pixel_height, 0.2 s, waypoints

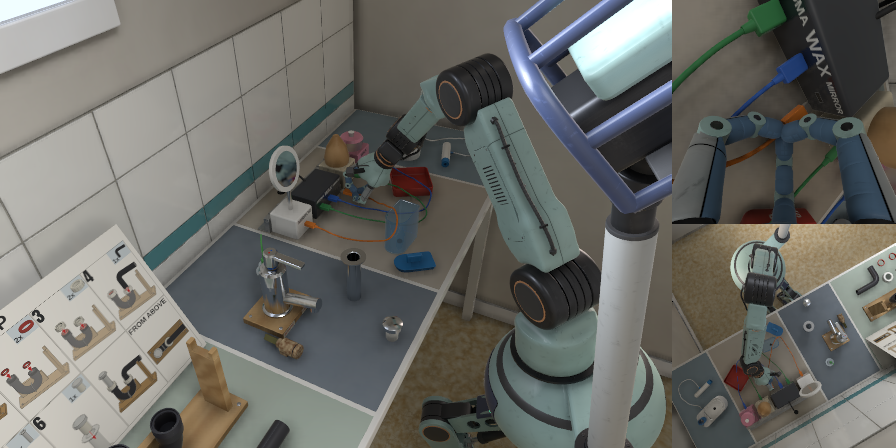R 22 825 1175, -50 83 24, 1 -27 96, 0, tips 0 -9 133, 4 3 130, -9 5 133. Base. Camera 855, -2 62 78, 100 3 0

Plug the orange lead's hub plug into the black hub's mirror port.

R351192031501500503501t500513490i487492488m517490484 B500500500
